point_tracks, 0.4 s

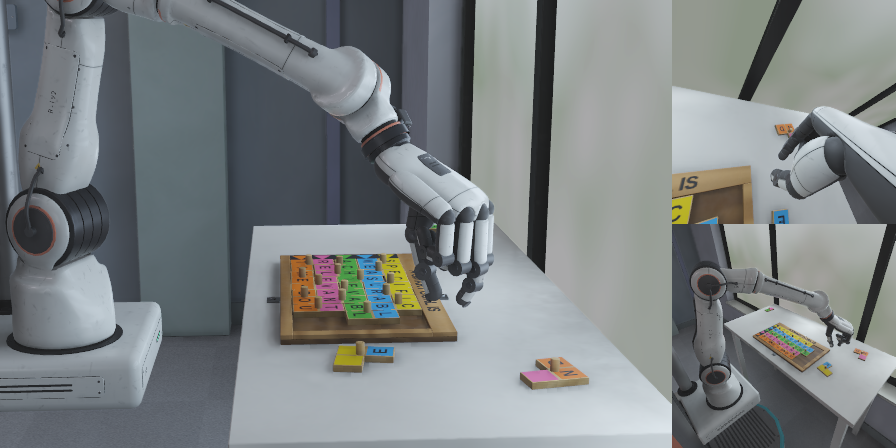R 146 84 1298, 1 97 23, 85 11 -51, 8, tips 21 46 177, 22 87 178, 9 62 105, -14 57 93, -30 55 84. Base. Camera 448, 0 -98 -22
0: (449.3, 197.3, 1.270)
1: (438.1, 286.6, 1.305)
2: (457.5, 289.7, 1.291)
3: (0.021, 0.046, 0.177)
4: (0.022, 0.087, 0.178)
5: (0.009, 0.062, 0.105)
6: (-0.014, 0.057, 0.093)
7: (-0.030, 0.055, 0.084)
base: (0.000, 0.000, 0.000)

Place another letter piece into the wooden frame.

0: (495.3, 203.8, 1.231)
1: (486.3, 295.2, 1.268)
2: (500.4, 300.6, 1.244)
3: (0.022, 0.046, 0.177)
5: (0.008, 0.062, 0.105)
